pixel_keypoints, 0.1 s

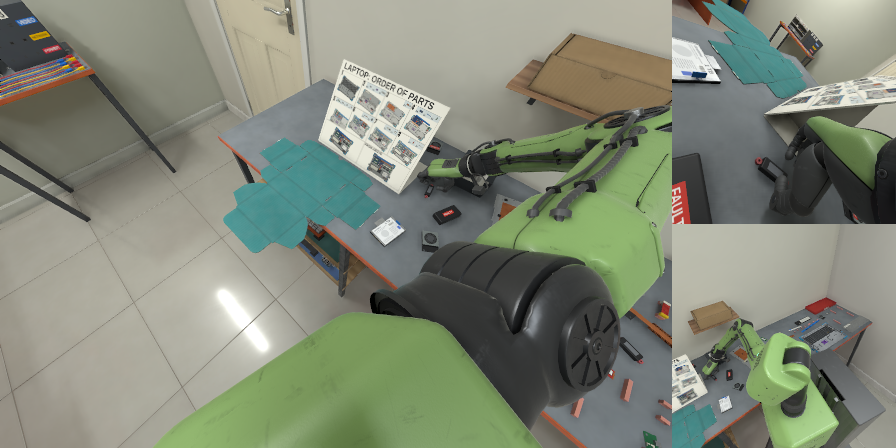R 326 -128 785, 7 37 93, -86 -45 24, 15, tips 17 26 107, 17 67 108, 6 44 75, -10 40 66. Base. Camera 629, 0 -52 -86

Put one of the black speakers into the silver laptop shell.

R607412503600448501587440504t500500500i500499500m500500500r500500500 B500500500
